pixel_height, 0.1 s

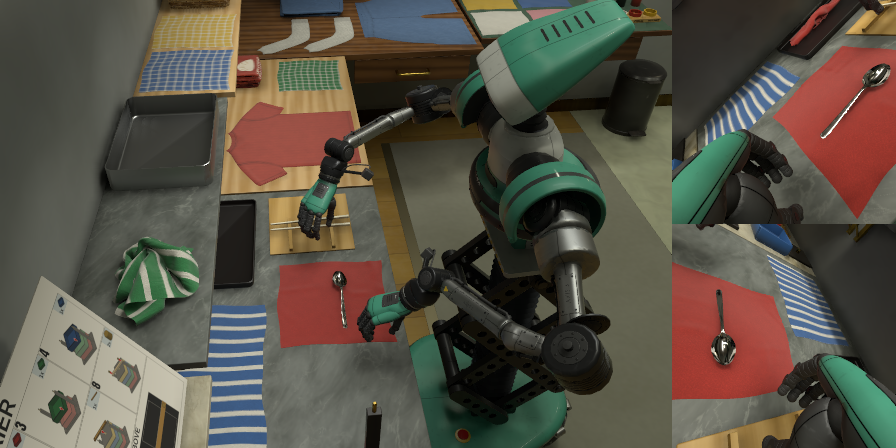R -42 1124 1249, -1 100 0, -55 0 -83, 46, tips 15 16 124, 21 77 126, 4 78 126, -13 78 122, -27 80 110. L 101 1117 899, -1 100 1, 99 1 -14, 31, tips 15 -24 125, 21 -69 126, 4 -70 125, -12 -70 122, -28 -72 109. Base. Camera 1210, 0 66 75, 100 0 0

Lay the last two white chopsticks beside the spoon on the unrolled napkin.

R320223087500485500505t500498500i500503500m500502500r500503500l499502500 L381327093500500500499t500500499i500500500m500500500r500500500l500500500 B500500500
